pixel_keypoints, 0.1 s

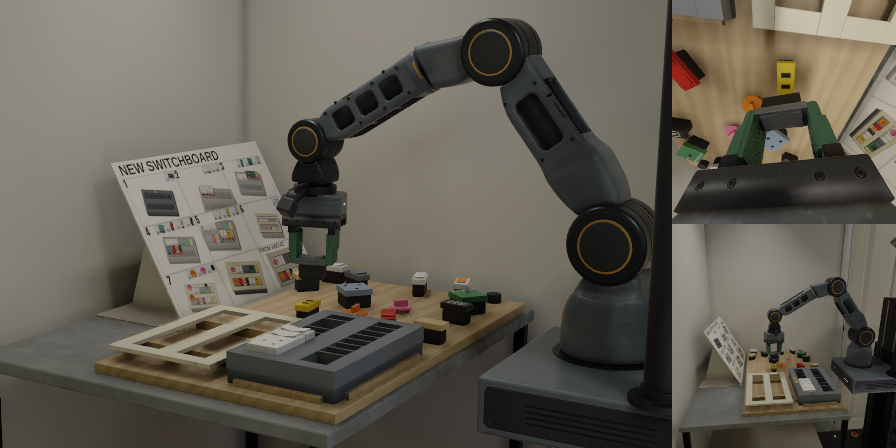R -36 51 1818, -2 98 18, -97 -6 23, 48. Base. Camera 504, 1 -98 -18

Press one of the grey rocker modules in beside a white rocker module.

R477442467493557467458553468 B500500500
